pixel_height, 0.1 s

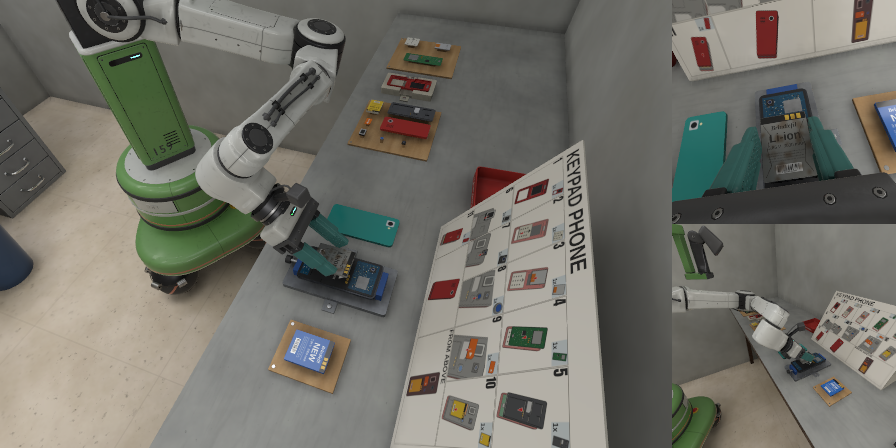R -17 542 367, 70 66 -25, -34 0 -94, 51. Base. Camera 618, -2 78 62, 100 2 0

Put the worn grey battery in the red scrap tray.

R346234082500500500490 B500500500
